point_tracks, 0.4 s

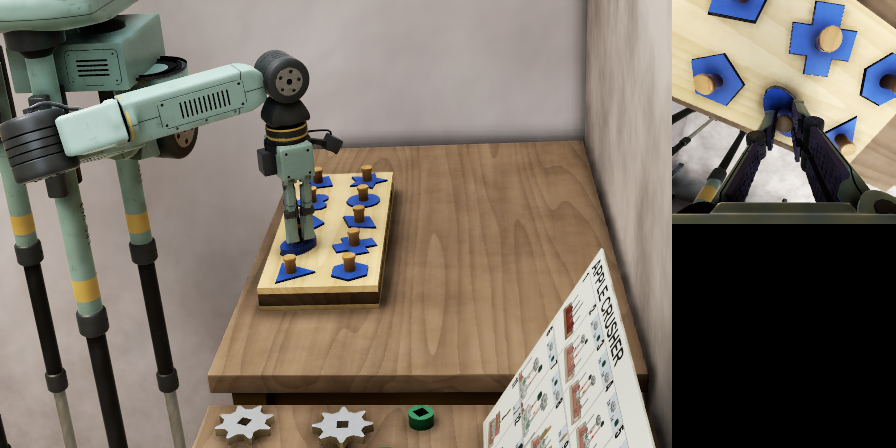R -62 4 1657, 8 91 41, 36 36 -86, 17. Base. Camera 751, -8 -91 -41
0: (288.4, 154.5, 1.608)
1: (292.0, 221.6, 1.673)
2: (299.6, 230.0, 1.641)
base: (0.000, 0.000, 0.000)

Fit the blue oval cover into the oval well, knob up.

0: (288.8, 160.1, 1.612)
1: (291.3, 225.5, 1.682)
2: (301.4, 236.8, 1.639)
